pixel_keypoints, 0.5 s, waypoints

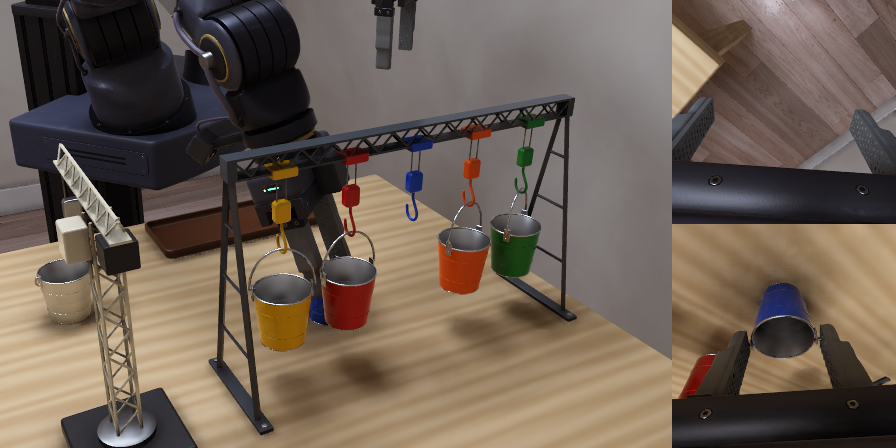R -7 41 748, 31 89 33, 28 -42 86, 56. L 86 -252 1118, -2 89 45, 33 -41 85, 110. Camera 426, 2 -90 -44

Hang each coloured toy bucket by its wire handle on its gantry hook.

R444358500480553491508505484 L563125500569226500545256500
